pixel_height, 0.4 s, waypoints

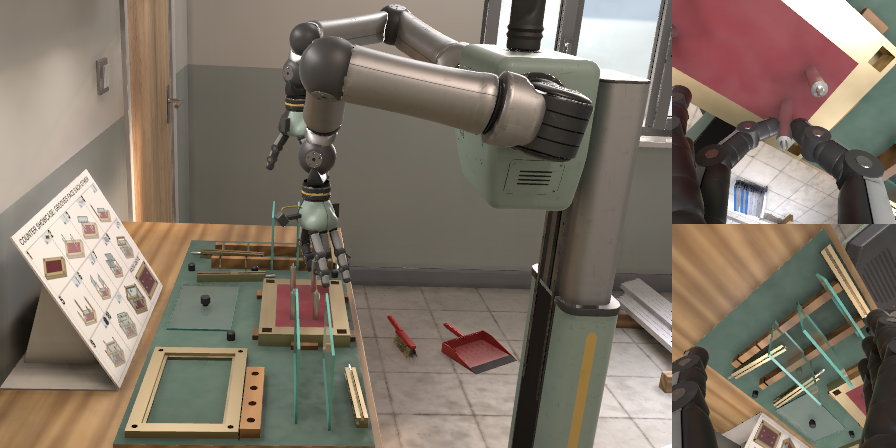R -77 435 1708, 0 100 0, 85 0 -53, 126, tips 0 -75 145, 23 74 147, 0 74 147, -23 74 147. L -16 559 1389, 2 100 -2, -55 3 84, 6, tips 0 13 144, 23 -80 145, 0 -10 146, -23 -86 142. Base. Camera 656, 2 32 95, 100 -5 0

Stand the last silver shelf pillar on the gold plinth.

R294168220 L314269088500500500494t500485493i500500500m500524487r500499500 B500500500
